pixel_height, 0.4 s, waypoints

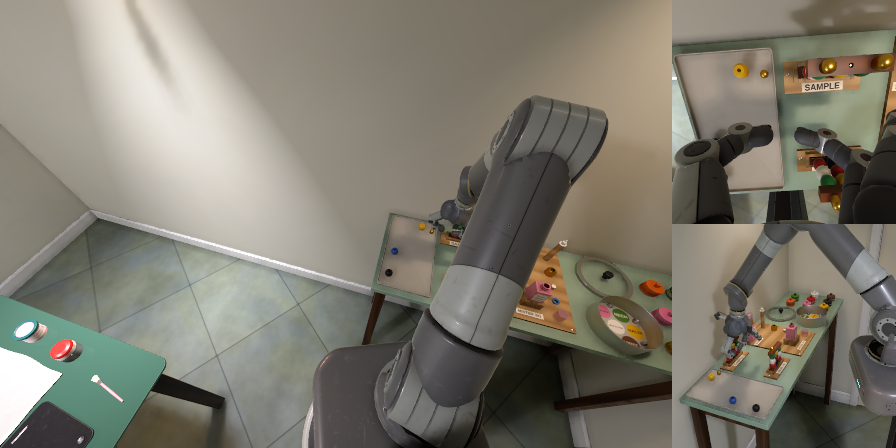R 403 778 588, 5 99 12, 91 0 -41, 24, tips 0 -25 158, 30 125 157, 0 23 160, -30 125 157. Base. Camera 895, 0 78 63, 100 0 0

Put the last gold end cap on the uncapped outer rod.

R439224091504558496501t500500500i500500500m500500500r500500500 B500500500
